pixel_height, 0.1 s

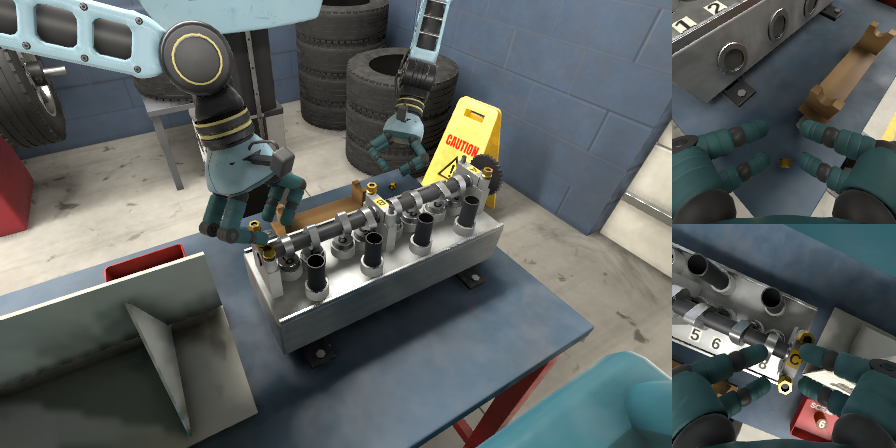R -88 333 351, 23 96 -18, -61 0 -79, 26, tips 19 -21 109, 19 21 109, -19 21 109, -19 -21 109. L 121 455 670, -25 73 -64, -93 0 36, 26, tips 19 21 109, 19 -21 109, -19 -21 109, -19 21 109. Base. Camera 509, 0 66 75, 100 0 0

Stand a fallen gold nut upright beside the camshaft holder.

R267235176500500500501t500501500i500500500m500500500r500500500 L394171060542482488499t500500500i500500500m500499500r500499500
